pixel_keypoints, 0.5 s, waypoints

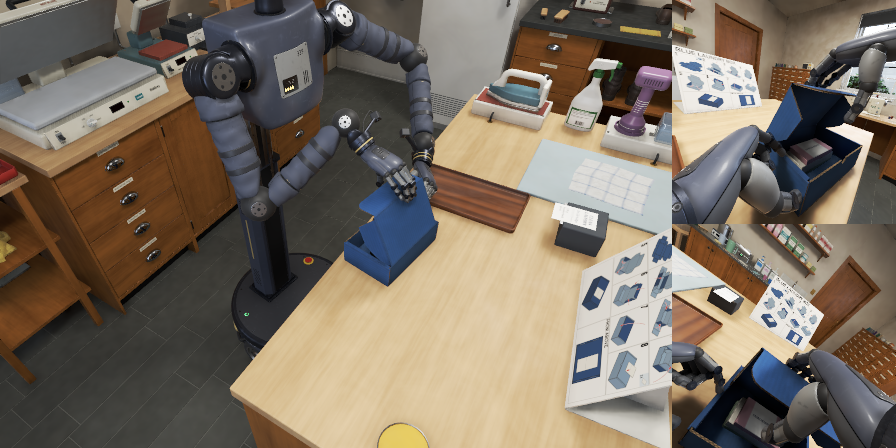R 160 -88 1188, 24 81 53, 75 19 -63, 83, tips 15 -1 125, 21 97 125, 4 96 125, -12 96 122, -27 95 107. L 211 -67 1321, -56 83 -2, -51 -32 80, 34, tips 15 -13 124, 15 -80 125, 6 -44 74, -10 -40 66, -21 -39 60. Base. Camera 1799, -1 -74 -68

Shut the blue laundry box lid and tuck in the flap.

R553412519537456523566474540t500500500i500497501m500498500r500500500l499501499 L591418504565464500573471510t500500500i500513499m500500500r500500500l500500500 B500500500
